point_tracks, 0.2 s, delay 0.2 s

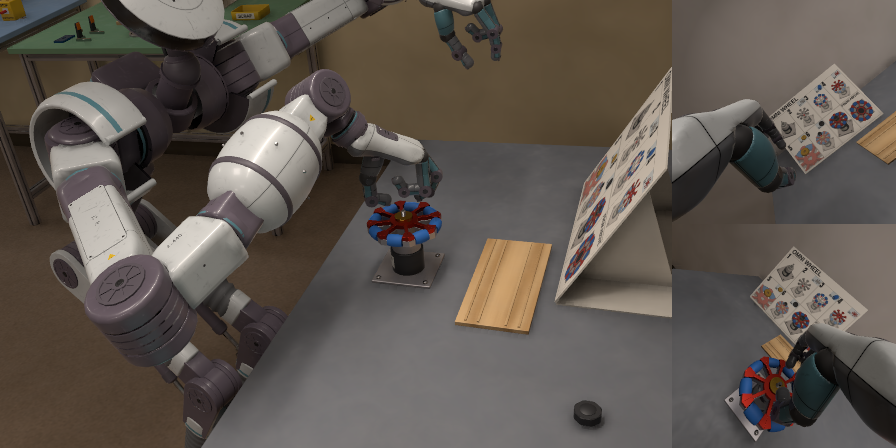R 119 -36 1368, 15 85 50, 99 -14 -7, 22, tips 24 29 134, 25 88 135, 9 54 92. L 279 -326 1499, 43 83 36, -77 12 63, 22, tips 21 -29 153, 22 -87 155, 9 -55 92. Camera 815, -13 -85 -50
0: (394.6, 141.1, 1.308)
1: (390.7, 204.3, 1.370)
2: (414.4, 201.0, 1.367)
3: (0.024, 0.029, 0.134)
4: (0.025, 0.088, 0.135)
5: (0.009, 0.054, 0.092)
10: (456.6, -3.8, 1.456)
11: (470.2, 57.0, 1.512)
12: (489.4, 51.4, 1.486)
13: (0.021, -0.029, 0.153)
14: (0.022, -0.087, 0.155)
15: (0.009, -0.055, 0.092)

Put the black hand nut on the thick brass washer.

0: (394.1, 136.2, 1.304)
1: (390.1, 199.9, 1.366)
2: (413.9, 196.5, 1.363)
4: (0.025, 0.088, 0.136)
5: (0.009, 0.054, 0.093)
10: (456.6, -3.9, 1.456)
11: (470.1, 57.0, 1.513)
12: (489.4, 51.4, 1.486)
13: (0.021, -0.028, 0.153)
14: (0.022, -0.086, 0.154)
